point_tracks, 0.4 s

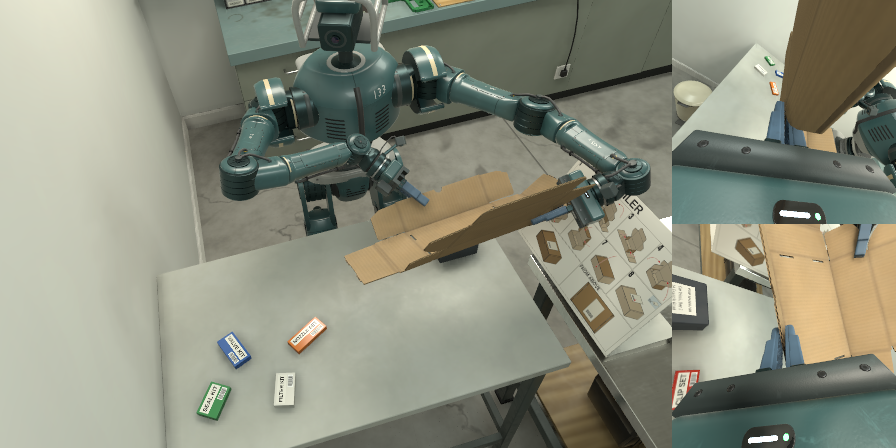R 213 -56 1300, 79 61 2, 13 -13 -98, 6. L 427 -14 1130, -90 40 19, -34 -90 28, 3. Base. Camera 1284, -8 -65 -76
0: (382.8, 170.2, 1.298)
1: (419.8, 201.0, 1.313)
2: (422.9, 199.1, 1.288)
10: (590.1, 193.5, 1.107)
11: (532.3, 211.9, 1.133)
12: (537.0, 221.3, 1.127)
base: (0.000, 0.000, 0.000)

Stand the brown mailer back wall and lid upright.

0: (383.2, 170.9, 1.299)
1: (418.9, 202.6, 1.324)
2: (424.4, 199.1, 1.277)
10: (589.3, 193.8, 1.107)
11: (531.6, 212.3, 1.134)
12: (535.7, 220.7, 1.128)
